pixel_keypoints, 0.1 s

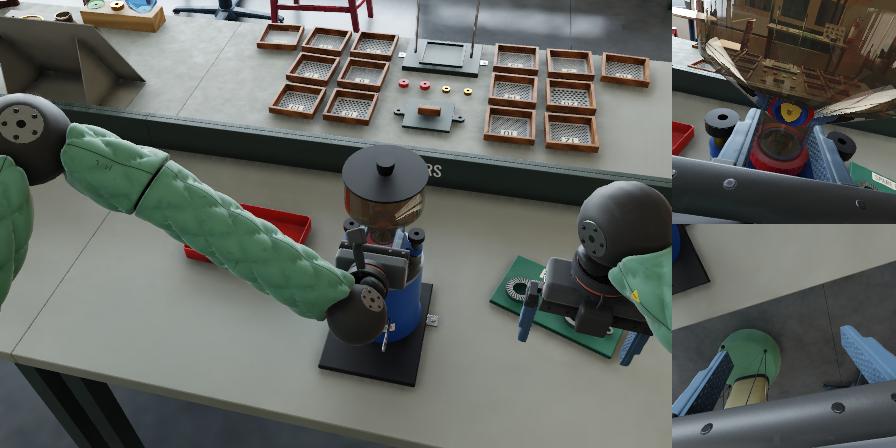R 294 145 771, 3 69 72, 95 20 -24, 110. L 81 8 1064, 24 -59 77, 97 15 -20, 47. Base. Camera 1016, -4 -69 -72

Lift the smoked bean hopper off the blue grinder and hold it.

R762583500 L532575500554508504538505496 B500500500
